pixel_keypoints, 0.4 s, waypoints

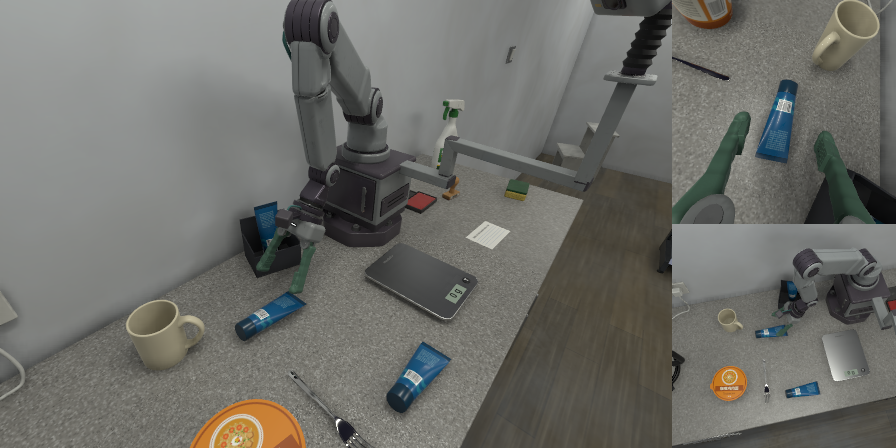R -109 100 655, -40 91 7, -76 -37 54, 80. Camera 539, 2 -84 -54

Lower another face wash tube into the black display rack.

R472512541464610533430575530
